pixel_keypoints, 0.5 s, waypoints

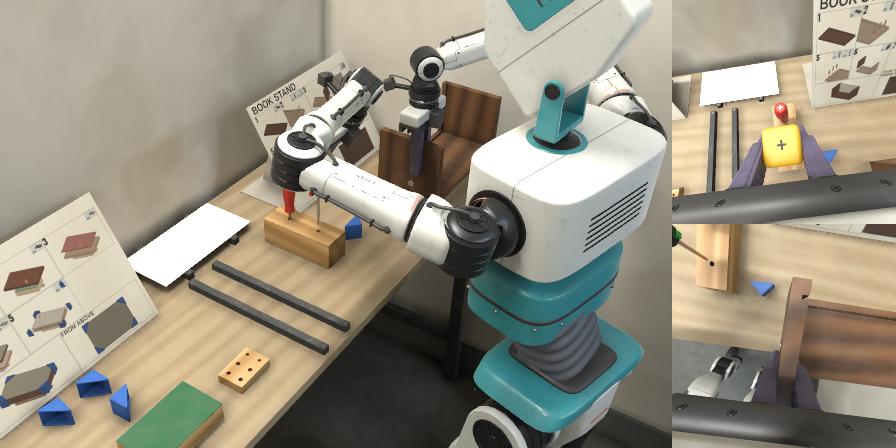R 191 -131 1775, -1 81 59, 57 -48 67, 16. L -50 -132 1700, -41 54 74, 56 -49 67, 42. Base. Camera 1947, 0 -81 -59

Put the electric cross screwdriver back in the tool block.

R584345497579416502584410496 L499376509483417507470433511 B500500500
